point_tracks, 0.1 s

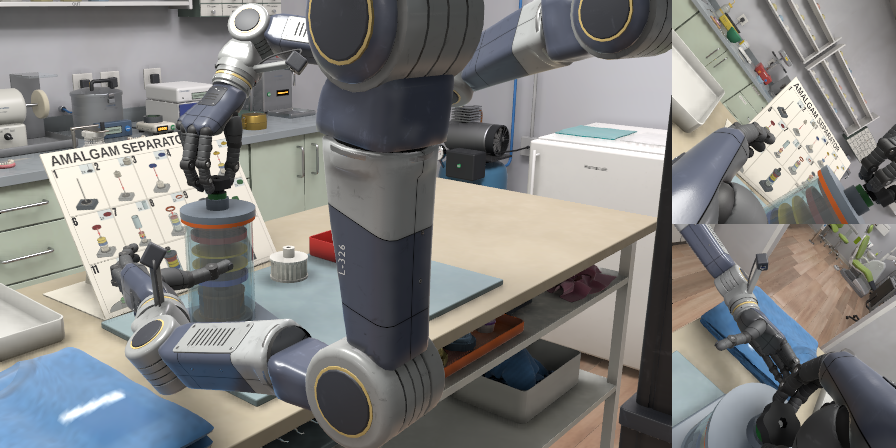R -176 -65 1139, -1 96 28, -55 23 -80, 35, tips 15 22 124, 24 72 125, 6 71 125, -10 42 57, -22 42 51. L -215 46 1071, 38 -35 85, 92 11 -37, 96, tips 15 28 114, 21 -122 114, 4 -122 115, -13 -123 112, -28 -118 92. Base. Camera 515, 0 -96 -28
0: (212.5, 97.3, 1.105)
1: (228.0, 175.7, 1.161)
2: (203.0, 182.7, 1.118)
3: (0.015, 0.022, 0.124)
4: (0.024, 0.072, 0.125)
5: (0.006, 0.071, 0.125)
6: (-0.010, 0.042, 0.057)
7: (-0.022, 0.042, 0.051)
10: (126.5, 293.4, 0.968)
11: (215.9, 261.3, 1.049)
12: (144.8, 251.0, 1.092)
13: (0.015, 0.028, 0.114)
14: (0.021, -0.122, 0.114)
15: (0.004, -0.122, 0.115)
16: (-0.013, -0.123, 0.112)
17: (-0.028, -0.118, 0.092)
base: (0.000, 0.000, 0.000)

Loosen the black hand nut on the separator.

0: (212.0, 97.0, 1.107)
1: (223.9, 176.3, 1.157)
2: (207.9, 181.6, 1.123)
3: (0.015, 0.036, 0.121)
4: (0.023, 0.061, 0.123)
5: (0.006, 0.063, 0.123)
6: (-0.010, 0.043, 0.056)
7: (-0.021, 0.042, 0.051)
10: (126.5, 293.4, 0.968)
11: (215.9, 261.3, 1.049)
12: (144.9, 250.9, 1.092)
13: (0.015, 0.028, 0.113)
14: (0.021, -0.122, 0.113)
15: (0.004, -0.123, 0.115)
17: (-0.028, -0.119, 0.090)
